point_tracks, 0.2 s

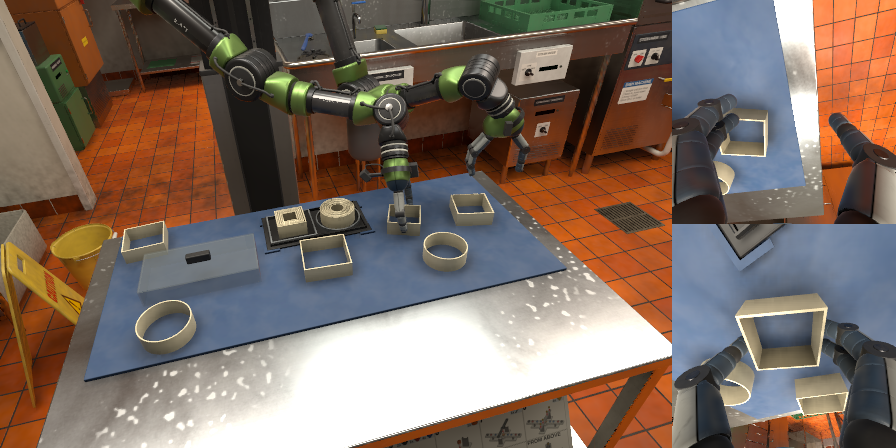R 161 -22 1003, 23 80 55, 17 -59 79, 72, tips 0 -44 145, 12 45 146, -12 45 146. L 395 -141 1048, 6 80 59, 100 -2 -6, 100, tips 0 59 145, 12 -58 147, -12 -58 147. Base. Camera 626, -6 -80 -59
0: (395.7, 169.8, 0.936)
1: (402.3, 225.4, 0.966)
2: (403.9, 203.0, 1.039)
3: (0.000, -0.044, 0.145)
4: (0.012, 0.045, 0.146)
5: (-0.012, 0.045, 0.146)
10: (502.8, 120.2, 0.977)
11: (519.0, 165.3, 1.044)
12: (469.6, 166.8, 1.052)
13: (0.000, 0.059, 0.145)
14: (0.012, -0.058, 0.147)
15: (-0.012, -0.058, 0.147)
base: (0.000, 0.000, 0.000)

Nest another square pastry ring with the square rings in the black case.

0: (395.1, 163.5, 0.926)
1: (401.9, 217.9, 0.963)
2: (403.1, 199.3, 1.024)
3: (0.000, -0.039, 0.145)
4: (0.012, 0.040, 0.146)
5: (-0.012, 0.039, 0.146)
10: (501.0, 122.4, 0.973)
11: (517.4, 167.6, 1.041)
12: (467.6, 169.1, 1.048)
